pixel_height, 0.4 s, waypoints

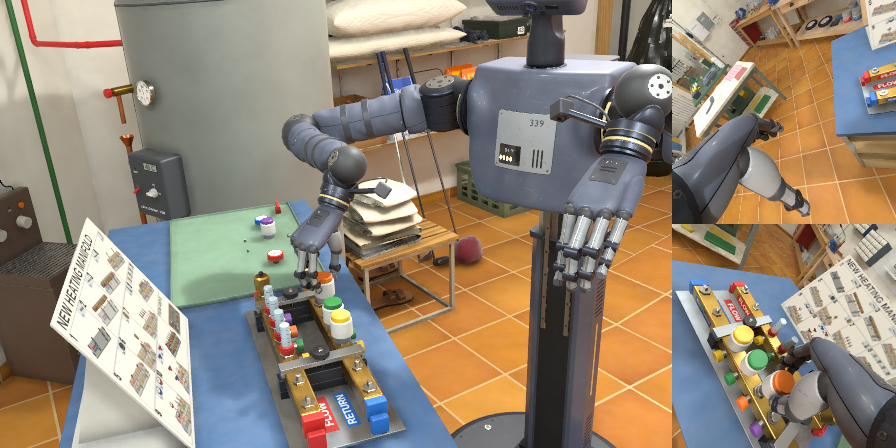R -66 546 1069, 0 100 0, -69 0 -72, 31, tips 15 23 124, 24 69 126, 6 69 125, -10 43 56, -22 42 51. L 291 375 737, 0 100 0, 70 0 71, 96, tips 15 12 123, 21 -106 124, 4 -106 125, -13 -107 122, -28 -104 102. Base. Camera 682, -3 38 93, 100 8 0

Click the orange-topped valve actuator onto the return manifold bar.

R323285124500500500486t502518496i499490498m500492497r500500500l500500500 L584260307 B500500500
